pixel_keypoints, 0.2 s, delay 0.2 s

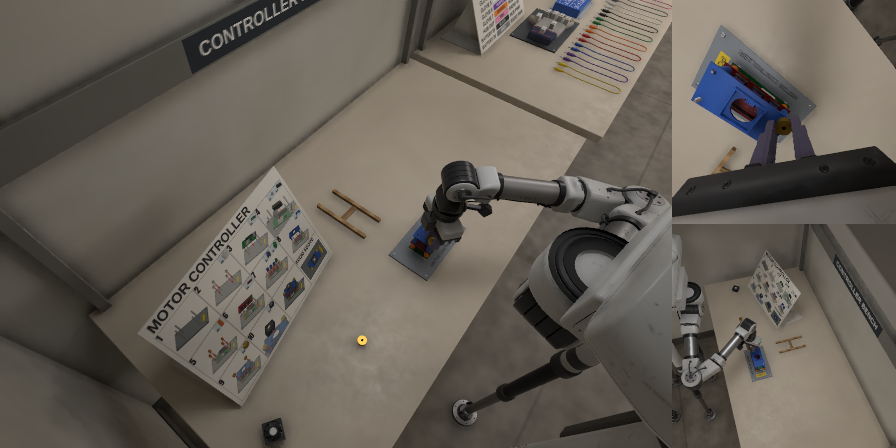R 238 41 953, -3 56 83, 23 81 -54, 21. Base. Camera 900, 2 -56 -83

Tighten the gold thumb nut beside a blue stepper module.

R608481500591509504599537496 B500500500
